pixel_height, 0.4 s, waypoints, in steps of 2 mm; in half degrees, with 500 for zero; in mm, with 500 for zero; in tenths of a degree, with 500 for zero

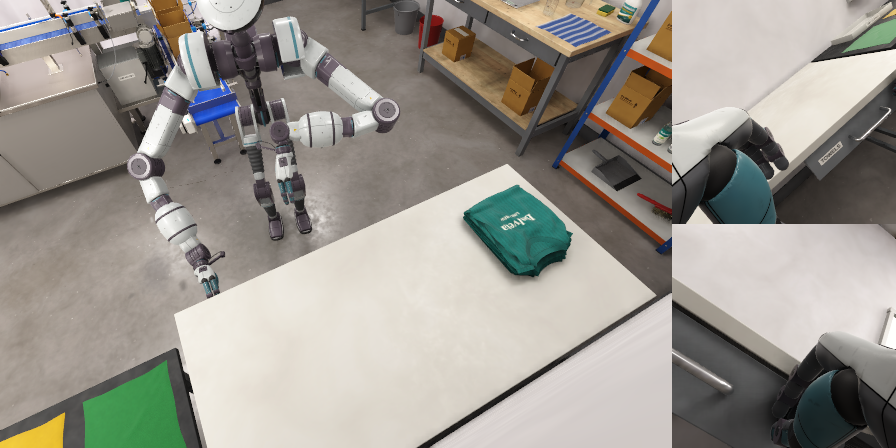R -548 1368 623, 38 49 -78, 22 -87 -44, 3, tips 21 46 153, 29 69 154, 6 71 155. L -261 1160 1004, 6 97 -25, -20 26 95, 70, tips 21 -13 153, 30 -103 155, 5 -103 154. Base. Camera 2094, -4 81 59, 100 5 0

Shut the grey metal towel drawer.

R218303362500500500503t501499500i501504501m500504502 L287193467500500500501t500500500i500501500m500501500 B500500500
